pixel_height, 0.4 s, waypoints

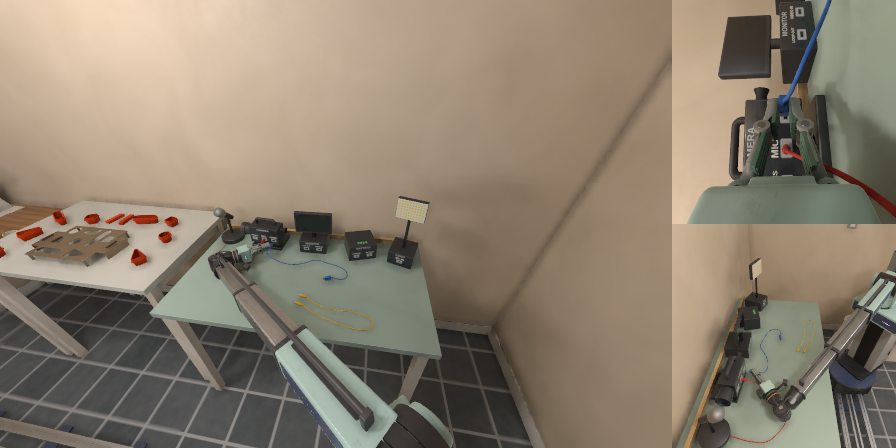R -342 750 893, 87 0 49, 0 100 0, 11. Base. Camera 819, 0 57 82, 100 0 0

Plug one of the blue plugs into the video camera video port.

R268243068500500500489 B500500500
